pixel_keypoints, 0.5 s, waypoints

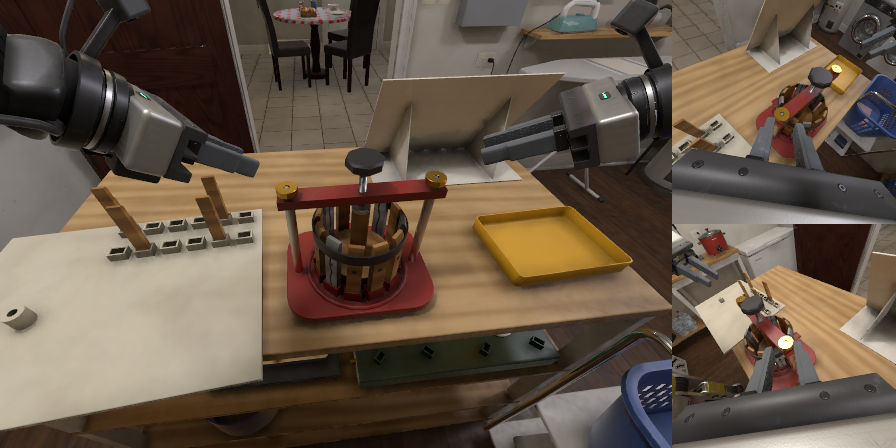R 205 -98 366, -77 13 63, 42 -63 65, 27. L -113 -75 328, 55 11 83, 68 51 -52, 27. Base. Head 5 44. Camera 463, 0 -72 -70

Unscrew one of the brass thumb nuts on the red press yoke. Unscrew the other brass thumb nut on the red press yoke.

R761320408637389538658375506 L336276548431409546410388541 B500500500 E501500
